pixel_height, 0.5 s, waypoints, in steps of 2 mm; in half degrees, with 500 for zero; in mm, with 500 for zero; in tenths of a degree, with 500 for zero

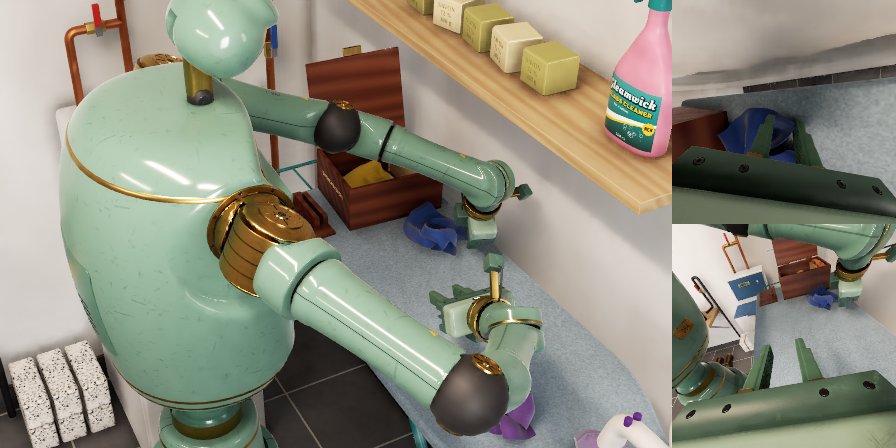R 170 998 1206, -37 37 85, 92 1 39, 32. L 255 1113 1529, -3 89 46, 8 46 -88, 27. Base. Camera 2016, -1 58 82, 100 1 0

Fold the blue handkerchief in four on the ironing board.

R446294509 L470233451498500500497
